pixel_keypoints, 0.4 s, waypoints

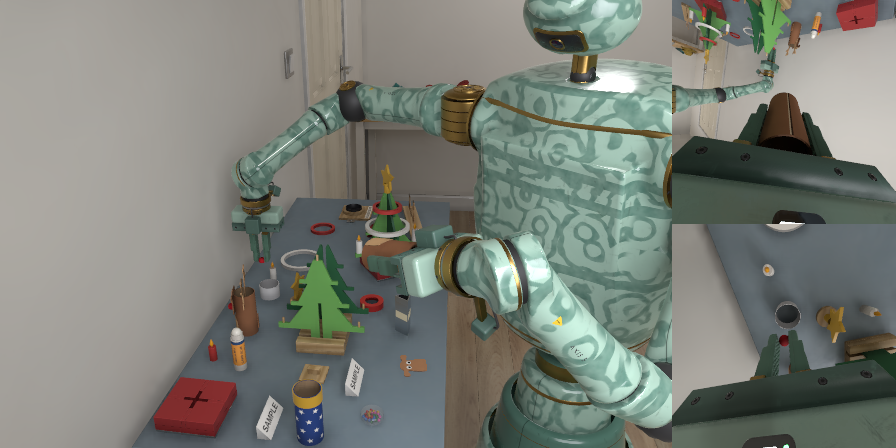R -175 75 1397, 5 91 42, 98 3 -18, 14. L 76 46 800, -52 -2 85, -83 26 -50, 45. Base. Camera 1484, -4 -92 -40

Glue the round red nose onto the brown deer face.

R420476501421545500431546501 L616559502537557503572539500 B500501504
